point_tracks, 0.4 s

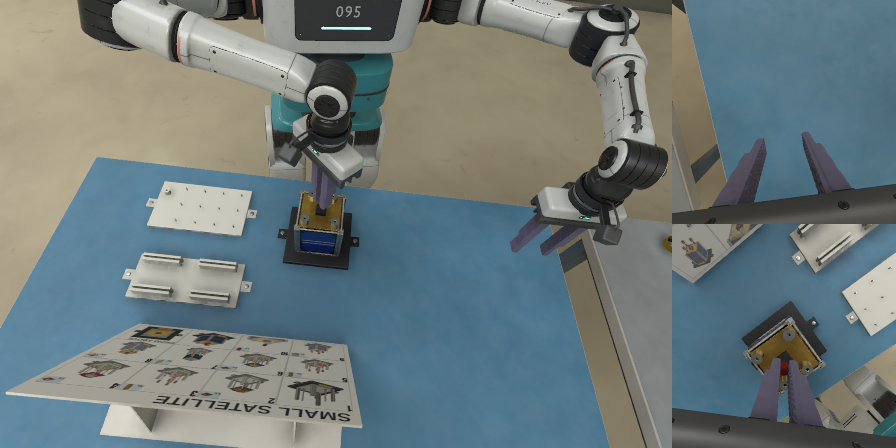R -27 -51 709, -8 51 86, -64 -68 35, 11. L 399 46 728, -8 51 86, -99 -11 -3, 52. Base. Camera 1603, 8 -51 -86
0: (325.0, 157.1, 0.606)
1: (326.4, 202.7, 0.703)
2: (316.5, 192.4, 0.714)
10: (568.0, 214.5, 0.625)
11: (513.1, 243.4, 0.727)
12: (547.5, 247.3, 0.729)
base: (0.000, 0.000, 0.000)

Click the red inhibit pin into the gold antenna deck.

0: (324.0, 161.1, 0.614)
1: (323.7, 203.7, 0.714)
2: (317.4, 197.1, 0.720)
